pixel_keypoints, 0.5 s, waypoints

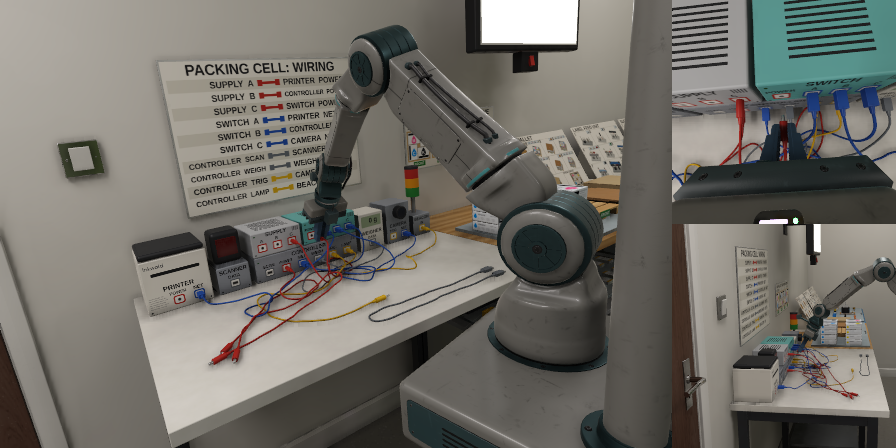R -44 33 1120, -16 77 62, 85 -21 48, 10. Base. Camera 415, -10 -96 -25

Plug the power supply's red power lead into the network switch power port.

R488465508479516510485514505 B500500500
